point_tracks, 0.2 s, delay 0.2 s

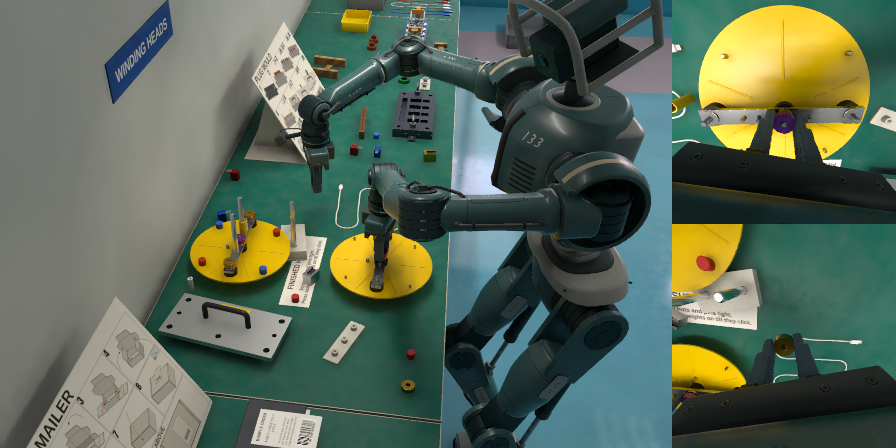R -50 -101 1814, 0 80 60, -19 -58 79, 25. L 106 64 1669, 0 80 60, -40 55 -73, 25. Base. Camera 1135, 0 -80 -60
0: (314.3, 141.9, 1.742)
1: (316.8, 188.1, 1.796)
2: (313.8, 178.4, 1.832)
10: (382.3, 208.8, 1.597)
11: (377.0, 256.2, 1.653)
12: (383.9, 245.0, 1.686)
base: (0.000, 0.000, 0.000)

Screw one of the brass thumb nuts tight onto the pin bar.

0: (314.4, 141.8, 1.742)
1: (316.0, 185.5, 1.805)
2: (314.6, 180.9, 1.822)
10: (382.3, 208.6, 1.597)
11: (376.3, 251.0, 1.668)
12: (384.7, 250.0, 1.671)
